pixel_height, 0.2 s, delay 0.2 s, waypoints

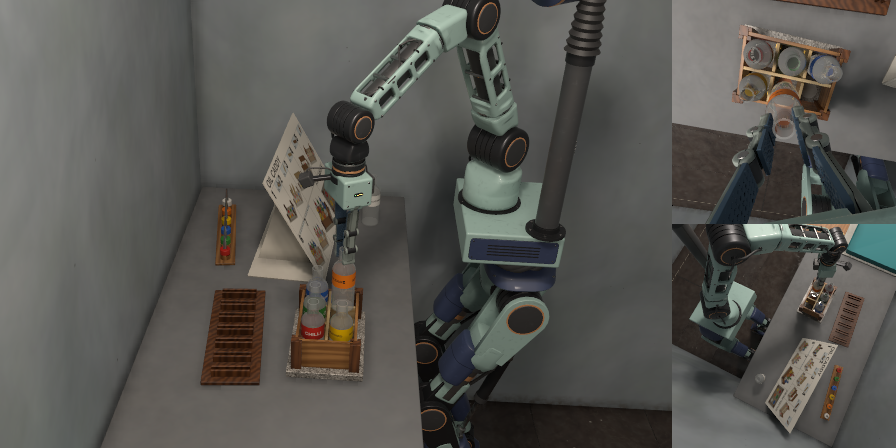R 50 857 1332, 0 100 0, -41 0 91, 23. Base. Camera 1110, 2 51 86, 100 -4 0

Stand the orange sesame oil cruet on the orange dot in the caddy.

R343256238500500500478 B500500500
